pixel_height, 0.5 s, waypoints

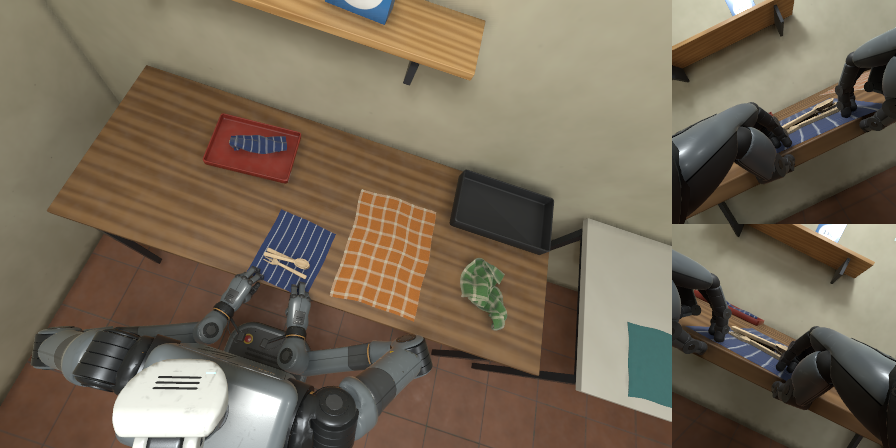R -12 1144 155, -8 79 61, 25 -58 77, 21, tips 18 30 122, 25 62 124, 6 72 123, -13 40 62. L -133 1144 190, 42 79 45, -24 57 -78, 17, tips 18 -34 121, 25 -62 123, 6 -73 123, -13 -41 62. Base. Camera 1146, 11 94 33, 99 -11 0

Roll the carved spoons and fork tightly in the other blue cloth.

R293294000515500495509t499494501i501511500m500497501r500500505 L257283001516500495514t499511503i501491501m500503501r500500504 B500500500
